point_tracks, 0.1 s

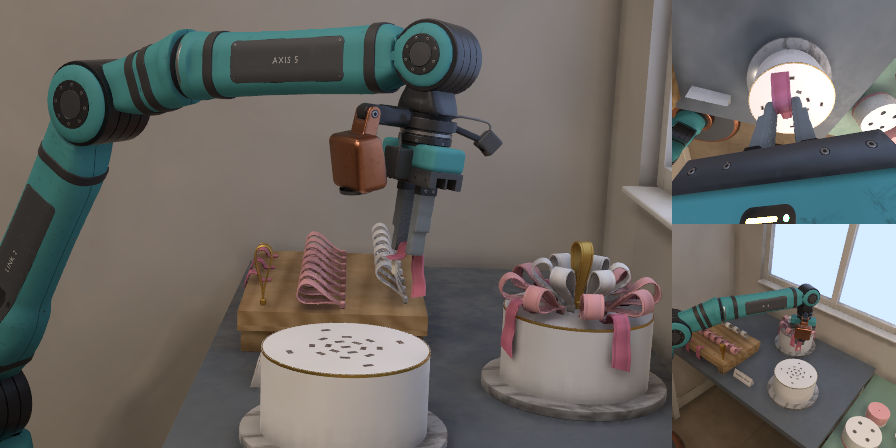R 87 23 1349, -15 98 13, 51 19 -84, 20. Base. Camera 521, 3 -98 -20
0: (423.1, 143.2, 1.334)
1: (397.9, 238.5, 1.366)
2: (416.7, 245.2, 1.332)
base: (0.000, 0.000, 0.000)

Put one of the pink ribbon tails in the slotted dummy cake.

0: (433.2, 162.9, 1.320)
1: (409.5, 258.5, 1.354)
2: (422.9, 265.5, 1.319)
